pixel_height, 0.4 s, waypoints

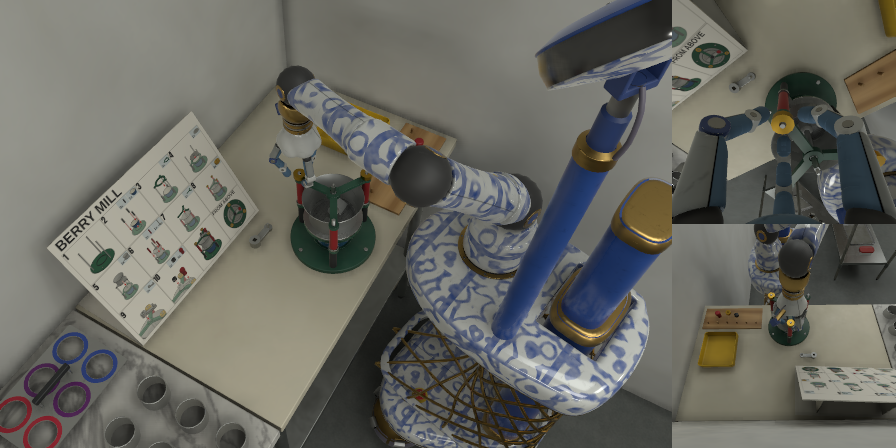R -73 1030 865, -1 100 2, 100 2 -6, 38, tips 0 -27 147, 23 13 147, -24 13 147. Base. Camera 1222, 0 82 58, 100 -1 0

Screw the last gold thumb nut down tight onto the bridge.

R313158213501451499501t500499500i501500500m499501500 B500500501
